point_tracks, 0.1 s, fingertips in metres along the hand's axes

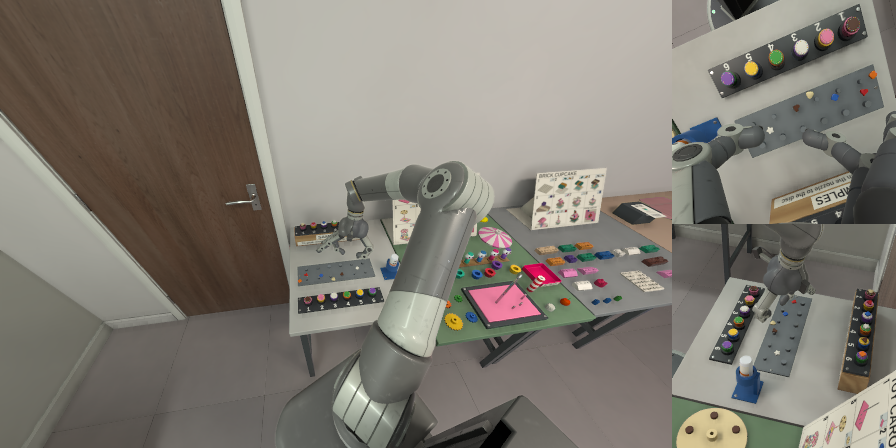R 58 127 914, -7 88 48, -96 -19 21, 45, tips 0 -35 158, 30 125 157, 0 33 160, -30 125 157. Camera 826, 0 -75 -66
0: (352.4, 228.7, 0.857)
1: (357.1, 255.8, 0.907)
2: (341.7, 252.3, 0.921)
3 thumb: (0.000, -0.035, 0.158)
4 index: (0.030, 0.125, 0.157)
5 middle: (0.000, 0.033, 0.160)
6 ring: (-0.030, 0.125, 0.157)

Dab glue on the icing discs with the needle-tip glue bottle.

0: (366.5, 229.1, 0.849)
1: (370.8, 255.4, 0.906)
2: (355.2, 251.7, 0.921)
3 thumb: (0.000, -0.036, 0.158)
4 index: (0.030, 0.124, 0.158)
6 ring: (-0.030, 0.124, 0.157)
